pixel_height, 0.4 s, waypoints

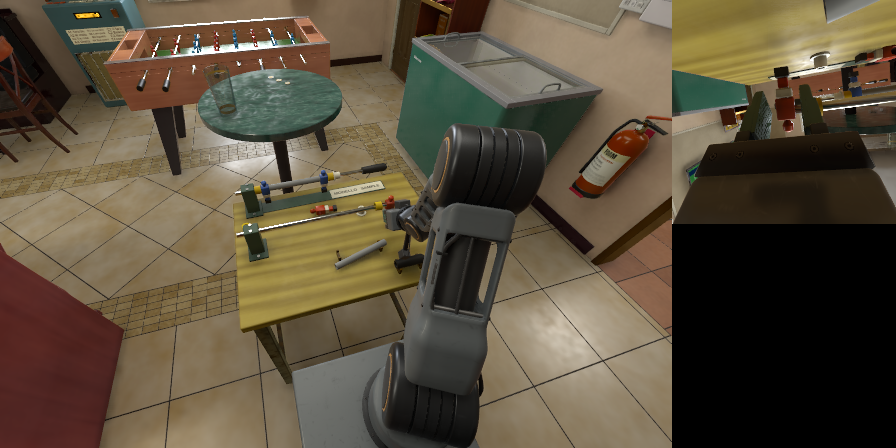R 172 614 570, -18 65 74, -97 -1 -23, 37. Camera 692, 0 76 66, 100 0 0

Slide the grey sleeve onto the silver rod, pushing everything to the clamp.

R385223082461541503494
